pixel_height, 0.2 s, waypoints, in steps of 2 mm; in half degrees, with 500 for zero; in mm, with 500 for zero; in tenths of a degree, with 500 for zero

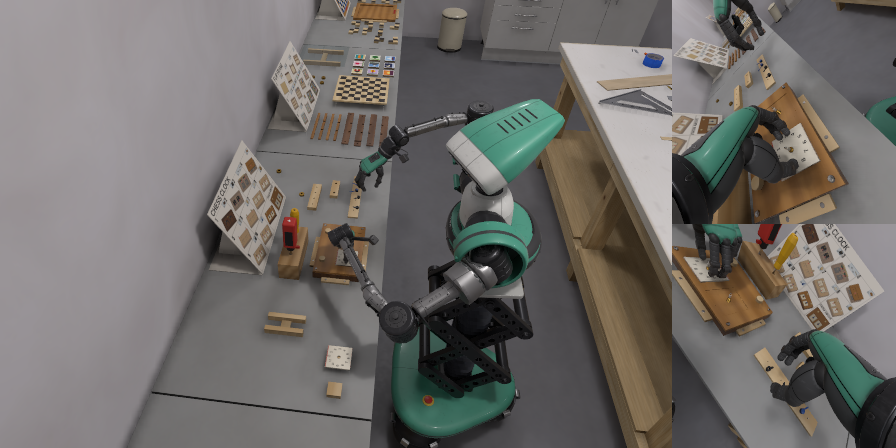R 134 1161 1466, 0 100 1, -96 0 -30, 36, tips 15 21 124, 24 72 125, 7 72 125, -10 40 66, -22 39 59. L 45 1229 1174, -1 100 1, -13 1 -99, 39, tips 15 -20 124, 24 -74 125, 6 -74 125, -10 -40 65, -21 -39 59. Base. Camera 2155, 0 68 73, 100 -1 0

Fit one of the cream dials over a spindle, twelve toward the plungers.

R369185497500500500499t500500500r500500500l500500500 L346254461500500500505t499503500i500497501m500498500r500499501l500500501 B500500500
